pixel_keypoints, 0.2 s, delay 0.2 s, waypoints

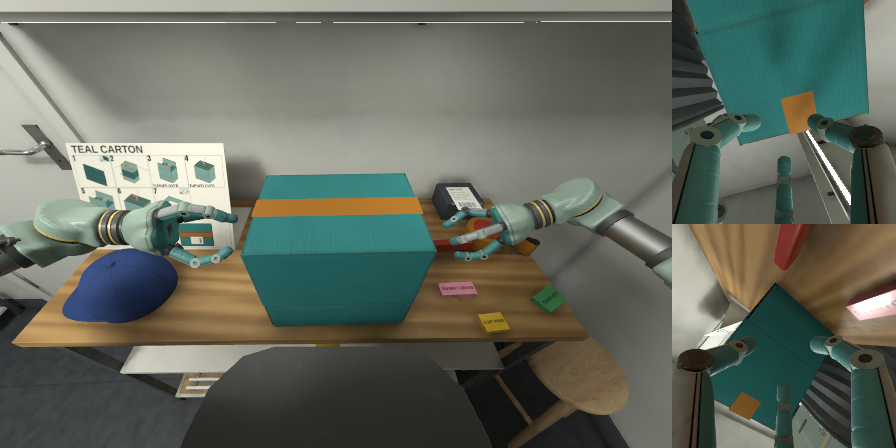R 280 37 567, -87 34 35, 8 80 -59, 69, tips 0 -43 146, 36 21 146, -36 21 146. L -201 9 436, 99 2 16, -13 -48 87, 61, tips 0 39 147, 33 -19 147, -34 -19 147. Base. Head 0 45. Camera 1366, 0 -71 -71

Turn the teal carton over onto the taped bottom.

R657520515597508450604552491t500510498i489494497m511494497 L338518628403493562397543642t500500500i499501500m501500500 B500499500 E499500
